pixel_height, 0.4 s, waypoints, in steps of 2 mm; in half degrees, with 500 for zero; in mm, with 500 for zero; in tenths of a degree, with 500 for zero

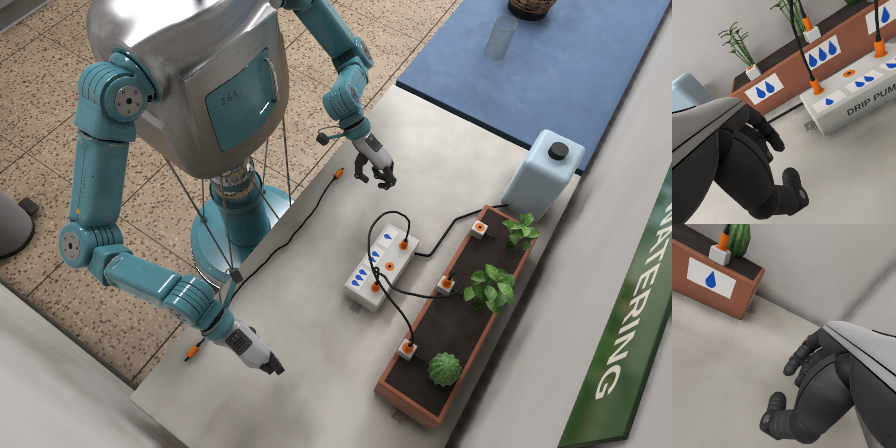R -111 987 238, 26 96 6, 65 -13 -74, 14, tips 17 27 106, 17 67 108, 6 43 74. L 115 994 658, 0 97 -25, -87 12 48, 14, tips 18 -27 107, 17 -67 108, 6 -44 74. Base. Camera 1914, 2 88 48, 100 -2 0

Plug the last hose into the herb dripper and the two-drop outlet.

R206347448469485544501t501500500i500500500m500500500 L345170448547509482499t500500500i500500500m500500500
